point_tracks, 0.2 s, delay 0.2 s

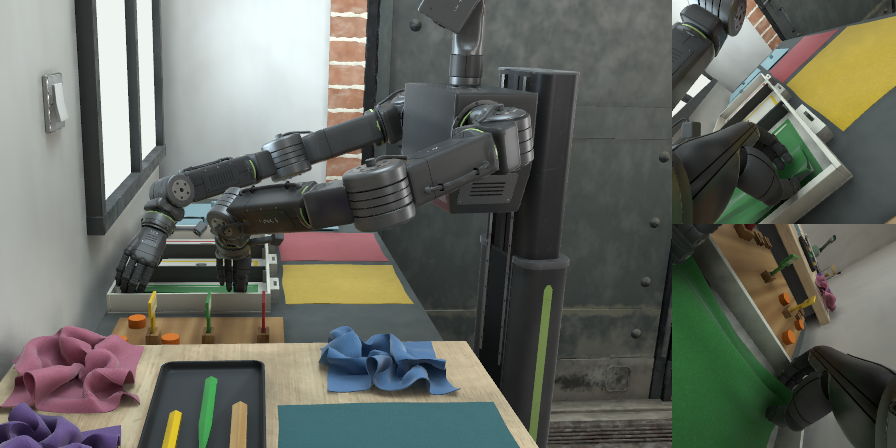R -371 125 1366, -37 91 20, 4 23 -97, 26, tips 13 20 105, 17 59 106, 3 58 105, -10 59 102, -24 60 92. L -180 126 1375, -3 96 26, 11 27 -96, 19, tips 13 -25 104, 18 -56 105, 3 -56 105, -10 -56 102, -24 -58 92. Base. Camera 501, 3 -97 -25
0: (158.4, 231.9, 1.342)
1: (140.5, 285.7, 1.388)
2: (135.0, 293.6, 1.343)
3: (0.013, 0.020, 0.105)
4: (0.017, 0.059, 0.106)
5: (0.003, 0.058, 0.105)
6: (-0.010, 0.059, 0.102)
7: (-0.024, 0.060, 0.092)
10: (240.1, 228.4, 1.343)
11: (240.0, 293.1, 1.356)
12: (240.3, 285.9, 1.393)
13: (0.013, -0.025, 0.104)
14: (0.018, -0.056, 0.105)
15: (0.003, -0.056, 0.105)
16: (-0.010, -0.056, 0.102)
17: (-0.024, -0.058, 0.092)
base: (0.000, 0.000, 0.000)

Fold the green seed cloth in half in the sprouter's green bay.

0: (158.3, 229.5, 1.336)
1: (140.4, 283.7, 1.383)
2: (134.8, 291.6, 1.337)
3: (0.013, 0.020, 0.104)
4: (0.018, 0.060, 0.106)
7: (-0.024, 0.061, 0.092)
10: (239.9, 225.9, 1.340)
11: (239.8, 291.0, 1.352)
12: (240.1, 283.2, 1.392)
13: (0.013, -0.021, 0.105)
16: (-0.010, -0.055, 0.102)
17: (-0.023, -0.058, 0.092)
